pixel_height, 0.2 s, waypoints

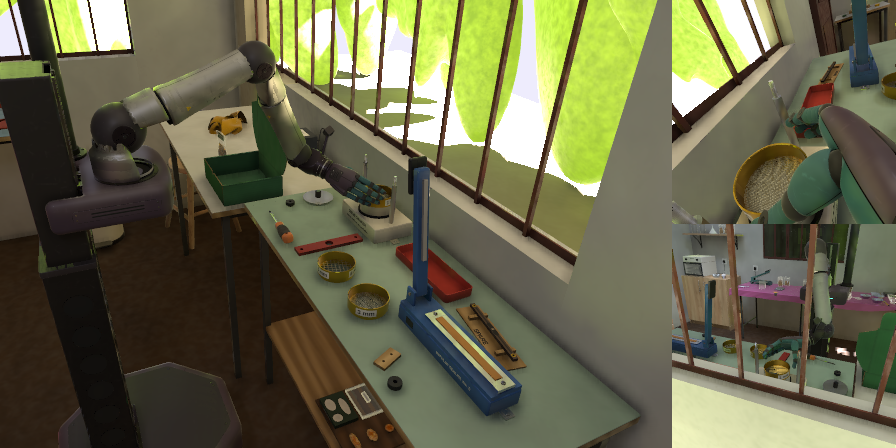R 128 675 1397, 81 52 26, 38 -15 -91, 96, tips 15 -16 121, 21 109 123, 4 110 123, -12 110 120, -28 108 100. Base. Camera 803, 2 50 87, 100 -3 0

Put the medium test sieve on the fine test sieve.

R360191151499501500500t500500500i500501500m500500500r499500499l500500500 B500500500
